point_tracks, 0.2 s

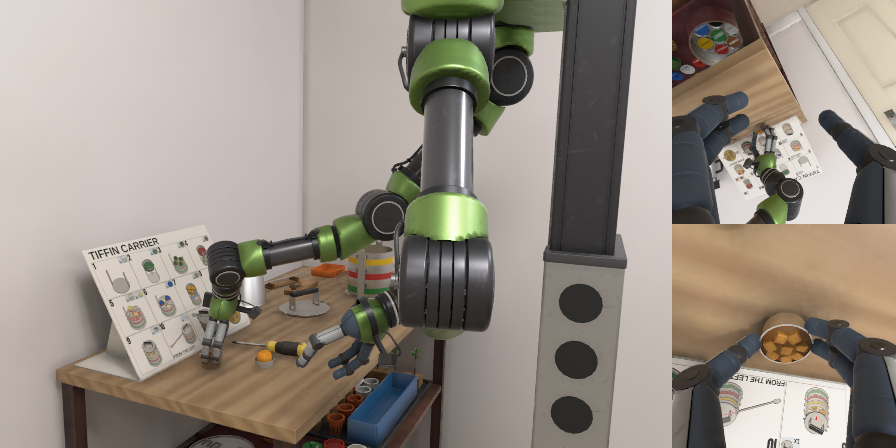R -271 288 1311, -21 97 16, -4 15 -99, 42, tips 0 -30 145, 12 27 146, -12 32 147. L -24 239 1003, -66 67 33, -66 -31 -69, 66, tips 0 42 146, 12 -41 147, -12 -40 147. Base. Camera 1342, 2 -99 -15
0: (223.5, 300.9, 1.292)
1: (217.3, 346.6, 1.341)
2: (210.5, 356.8, 1.280)
3: (0.000, -0.030, 0.145)
4: (0.012, 0.027, 0.146)
5: (-0.012, 0.032, 0.147)
10: (368.9, 319.5, 0.963)
11: (303.7, 358.9, 0.973)
12: (337.3, 365.9, 1.032)
13: (0.000, 0.042, 0.146)
14: (0.012, -0.041, 0.147)
15: (-0.012, -0.040, 0.147)
base: (0.000, 0.000, 0.000)

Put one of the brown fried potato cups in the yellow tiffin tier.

0: (223.8, 296.9, 1.291)
1: (216.8, 344.0, 1.333)
2: (211.7, 351.6, 1.286)
3: (0.000, -0.022, 0.144)
4: (0.012, 0.023, 0.145)
5: (-0.012, 0.022, 0.145)
10: (368.9, 319.5, 0.963)
11: (303.5, 358.9, 0.973)
12: (337.4, 366.0, 1.032)
15: (-0.012, -0.041, 0.147)
